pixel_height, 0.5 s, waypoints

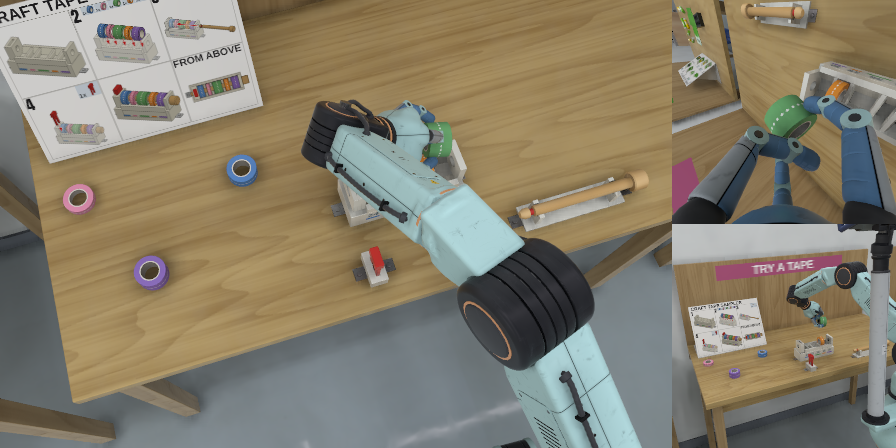R 167 975 497, 65 68 33, -75 62 20, 51, tips 0 28 103, 33 15 148, -33 15 148. Base. Camera 1189, 1 94 34, 100 -1 0

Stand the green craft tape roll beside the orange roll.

R406154160457476480485t500500500i487497497m512498498
